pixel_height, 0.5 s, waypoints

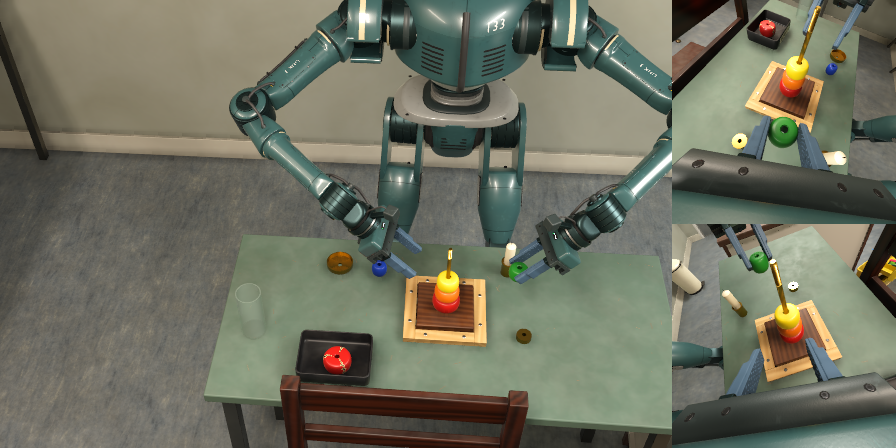R 112 1328 1179, 71 69 -16, -23 1 -97, 59. L 330 1331 1152, -73 68 -7, -9 1 100, 37. Base. Camera 1464, -2 72 70, 100 3 0

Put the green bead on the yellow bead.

R372243105500490499500 L499233239500509500492 B500500500
